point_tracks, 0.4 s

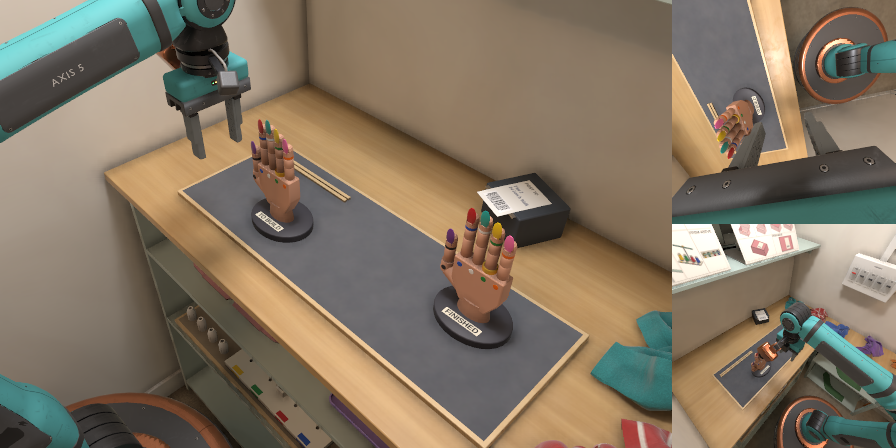R -178 -125 872, 0 76 66, -72 45 -52, 55. Camera 1604, 0 -75 -66
0: (204.5, 65.5, 0.793)
1: (236.7, 130.7, 0.891)
2: (195.0, 149.7, 0.852)

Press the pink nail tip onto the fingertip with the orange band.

done
